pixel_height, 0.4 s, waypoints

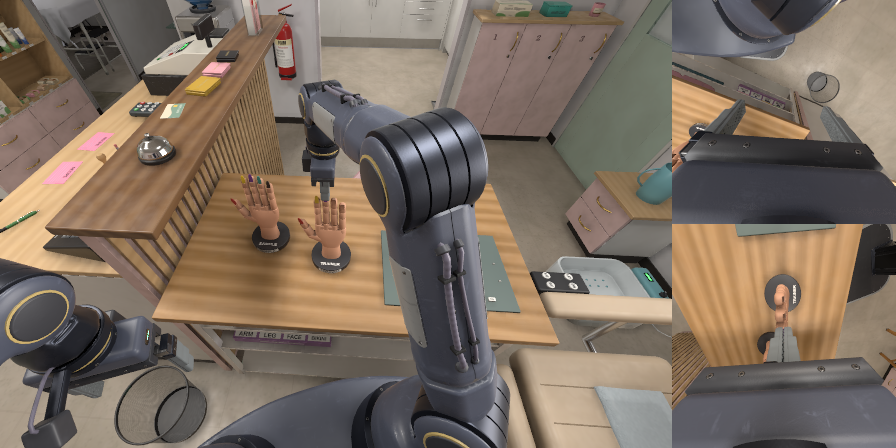R -25 471 498, -1 100 0, -4 0 -100, 1. L -274 447 104, 0 100 0, -96 0 -27, 110. Camera 738, 0 76 65, 100 0 0

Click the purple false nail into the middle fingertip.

R324192271500502500499 L141373292
